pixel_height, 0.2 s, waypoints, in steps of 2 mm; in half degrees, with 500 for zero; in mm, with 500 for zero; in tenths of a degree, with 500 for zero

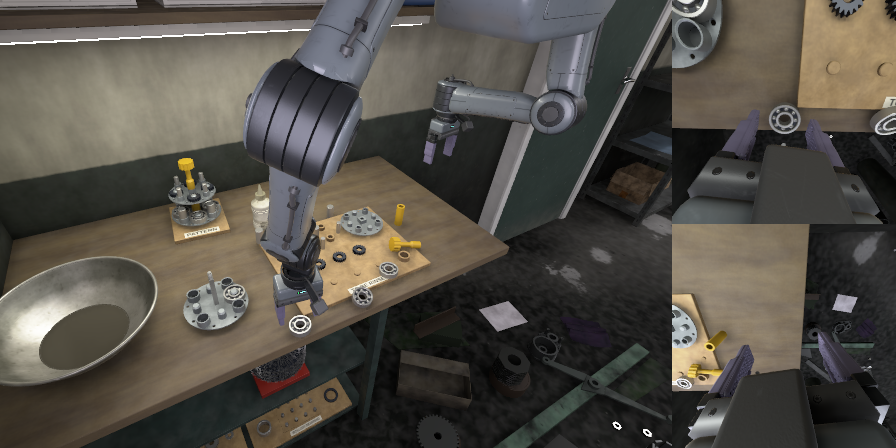R 360 517 1098, 0 100 0, 77 0 64, 94. L -60 649 534, -4 100 9, 93 0 36, 68. Base. Camera 1519, 2 60 80, 100 -4 0

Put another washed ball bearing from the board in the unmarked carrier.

R437154501 L298313434501503501500 B500500500
